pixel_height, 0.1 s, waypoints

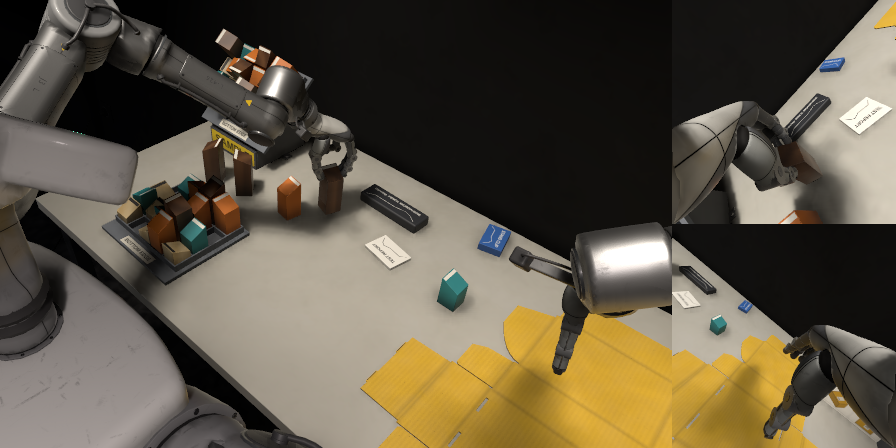R 329 567 468, 0 100 0, 60 0 80, 104, tips 9 -10 133, 25 112 135, 6 113 135, -11 113 131. L 25 710 995, 0 100 0, -87 1 -49, 33, tips 14 -25 134, 26 -74 135, 7 -74 135, -11 -44 70. Base. Camera 830, 3 65 76, 100 -5 0

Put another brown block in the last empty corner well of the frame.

R570329264500500500500m500500500 L312141189499500500484t504466488i498519495m499518493r500500496 B500500500
